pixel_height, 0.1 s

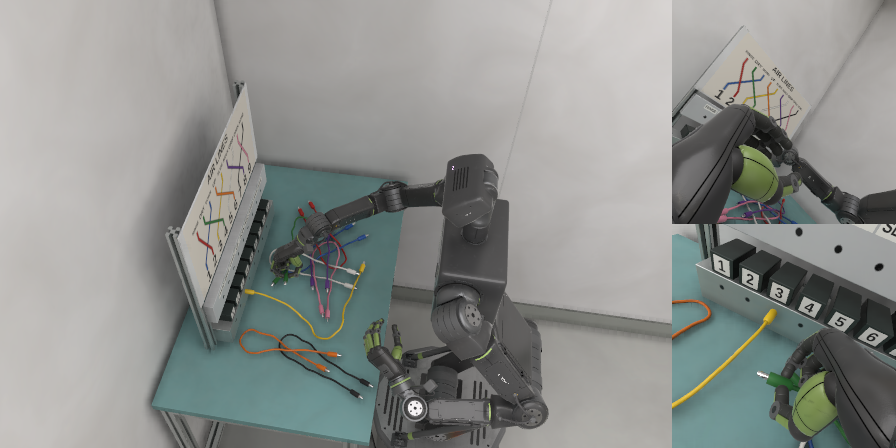R -188 1687 1180, -3 93 -35, -100 1 9, 2, tips 18 34 107, 18 57 109, 6 45 62, -10 43 56, -22 41 51. L 115 1495 885, 11 -7 99, 86 51 -6, 29, tips 15 -25 125, 21 -69 125, 4 -69 125, -12 -69 122, -27 -71 109. Base. Camera 1746, -1 77 64, 100 2 0

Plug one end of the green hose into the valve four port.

R286274070497502498498t501513493i503486492m500500500r500500500l500500500 L386325251500500500501t500500500i500500501m500500500l500500500 B500500500
